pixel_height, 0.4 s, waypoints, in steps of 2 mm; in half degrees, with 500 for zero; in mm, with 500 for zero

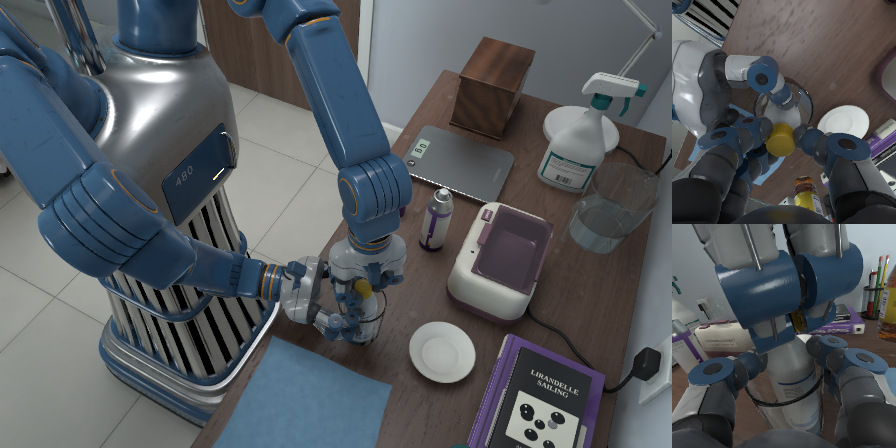R 39 729 430, 98 3 -19, -19 25 -95, 41, tips 0 -25 115, 17 29 117, -16 48 117. L 53 683 427, 0 100 0, 98 0 18, 14, tips 0 19 115, 11 -19 117, -20 -16 116. Camera 1631, 1 78 62, 100 -1 0

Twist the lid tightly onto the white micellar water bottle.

R353297450500499500485t500514493i495486495m502490499 L363285473500548500486t499486492i499515492m517509494
